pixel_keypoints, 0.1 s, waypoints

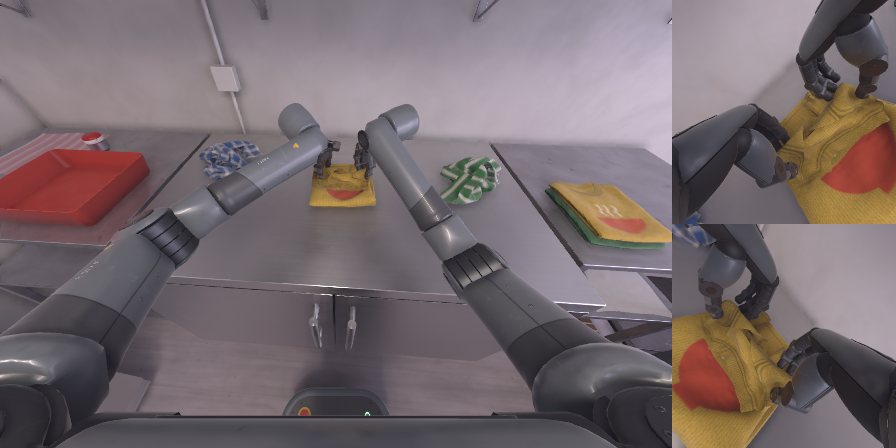R 90 -170 715, 0 65 76, -35 -71 61, 29, tips 17 24 123, 26 70 124, 6 70 124, -15 70 121. L -42 -171 715, 0 65 76, -25 74 -62, 27, tips 17 -25 124, 25 -69 125, 6 -69 125, -15 -69 121. Base. Head 0 49. Camera 484, 0 -66 -75

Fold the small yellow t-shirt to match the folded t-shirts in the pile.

R532366490531427491523411497t500497500i500502500m500503500r499503500 L483366492483427493488410499t500503500i500497500m500496500r500497500 B500500500 E499500
